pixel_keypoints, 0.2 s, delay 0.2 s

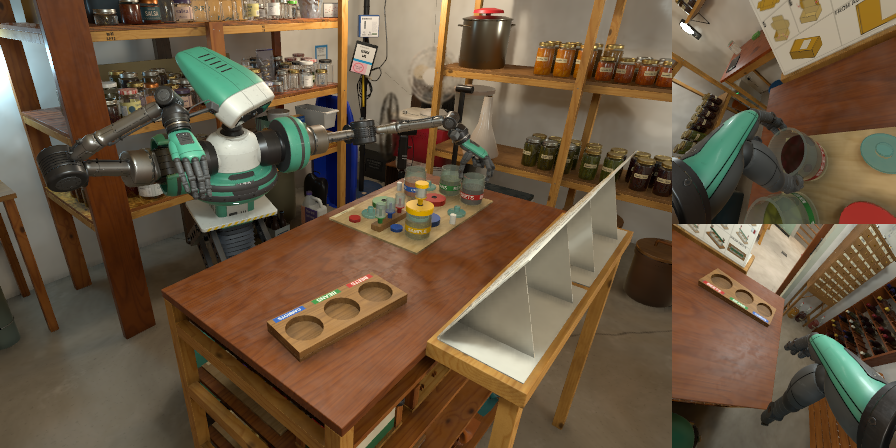R -345 -97 1122, 0 89 45, 54 38 -75, 96, tips 15 -12 123, 21 106 124, 4 106 125, -13 107 122, -28 104 102. L 506 -175 1631, 0 89 45, -97 -12 23, 77, tips 15 -1 124, 24 -93 125, 6 -94 125, -10 -40 66, -21 -39 59. Base. Camera 686, 0 -89 -45

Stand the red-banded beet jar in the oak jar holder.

R357372500 L641380500625426498647429501t501470498i499515500m500515499r500500497l500500497
